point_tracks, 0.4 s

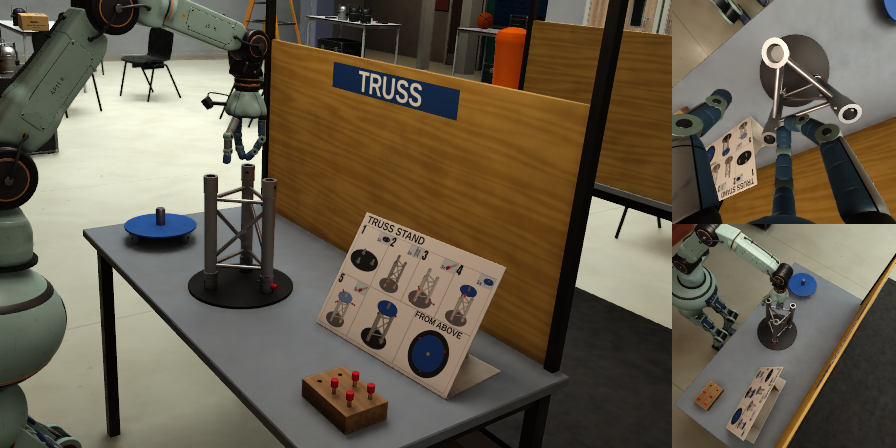R -217 -166 1681, -8 96 28, 43 -22 87, 43, tips 0 -72 147, 8 4 147, -7 4 147. Base. Camera 1484, 6 -94 -33
0: (245.4, 102.1, 1.648)
1: (235.9, 154.8, 1.653)
2: (250.5, 151.3, 1.709)
3: (0.000, -0.072, 0.147)
4: (0.008, 0.004, 0.147)
5: (-0.007, 0.004, 0.147)
base: (0.000, 0.000, 0.000)

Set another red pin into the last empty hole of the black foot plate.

0: (258.8, 116.6, 1.606)
1: (252.2, 168.8, 1.578)
2: (255.0, 170.1, 1.641)
4: (0.007, 0.004, 0.147)
